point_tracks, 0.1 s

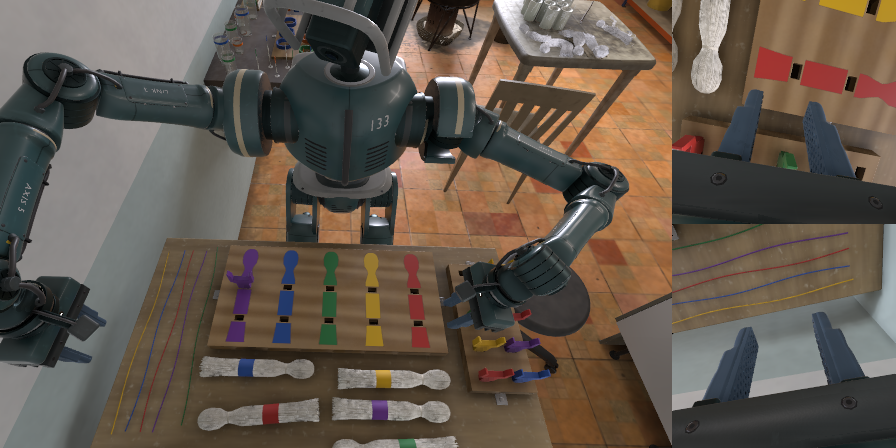R -395 184 529, -2 56 83, -2 83 -56, 46. L 233 178 662, -36 52 78, 2 -83 56, 34. Base. Camera 771, 2 -56 -83
0: (32.1, 313.6, 0.429)
1: (96.3, 317.9, 0.547)
2: (78.3, 360.2, 0.511)
10: (496.0, 290.3, 0.569)
11: (449.5, 299.1, 0.677)
12: (454.3, 325.8, 0.646)
base: (0.000, 0.000, 0.000)

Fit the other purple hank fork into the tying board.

10: (527.0, 299.4, 0.567)
11: (475.3, 306.6, 0.675)
12: (481.4, 333.7, 0.645)
